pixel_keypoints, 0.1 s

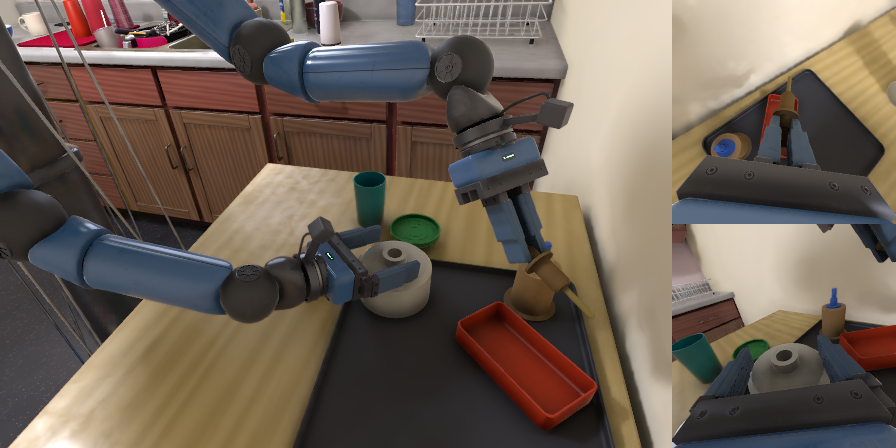R 84 42 624, 88 -22 43, 47 50 -72, 90. L 221 29 476, 34 94 -1, -89 32 -32, 14. Base. Camera 512, -6 -80 -60

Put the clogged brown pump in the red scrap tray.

R484571499534511499575570499 L650413523676560526692549521 B500500500
